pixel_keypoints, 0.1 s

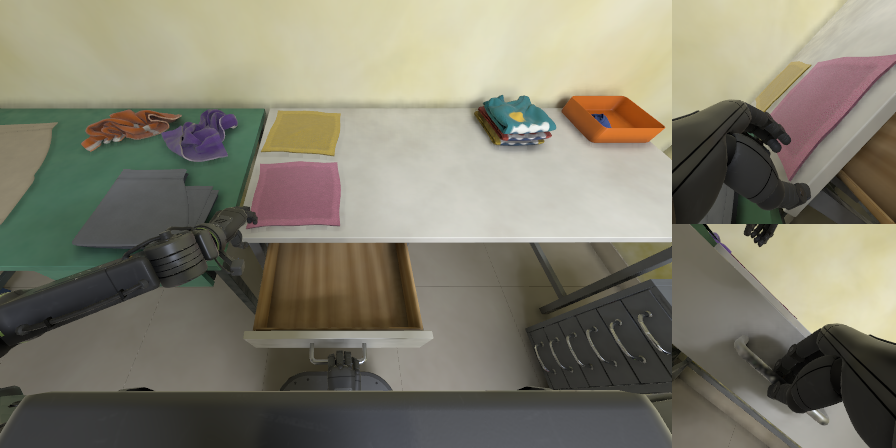R 0 307 558, -2 -4 100, -5 -100 -4, 0, tips 14 34 104, 20 46 105, 4 45 105, -10 48 102, -23 45 92. L -202 19 582, 7 31 95, -20 94 -29, 43, tips 12 -11 104, 18 -67 105, 3 -67 105, -11 -67 102, -23 -69 92. Base. Head 0 54. Camera 1330, 0 -58 -81

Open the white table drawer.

R501771488499715490499702490t504531482i497485493m500491495r500496498l503494498 L387484499408529501416494498t500500500i500501500m500500500r500500500l500500500 B500500500
